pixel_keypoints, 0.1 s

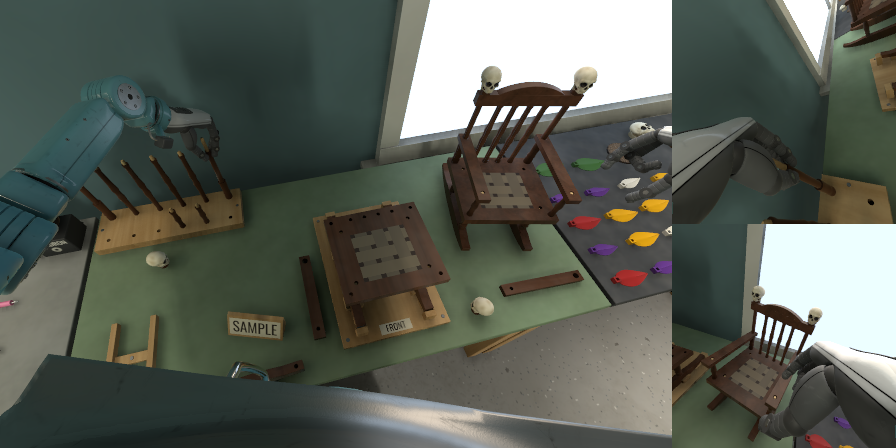R 497 -79 544, -42 53 74, -7 -83 55, 39, tips 15 9 124, 15 84 125, 6 44 75. L -294 -164 720, 0 55 83, -52 71 -47, 5, tips 16 -36 124, 24 -55 126, 7 -58 125. Base. Camera 1460, 0 -55 -84

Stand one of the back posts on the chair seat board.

R865354500794453497772411503t500500500i500499500m500500500 L348315478367389483373382479t500498499i500501500m500501499 B500500500
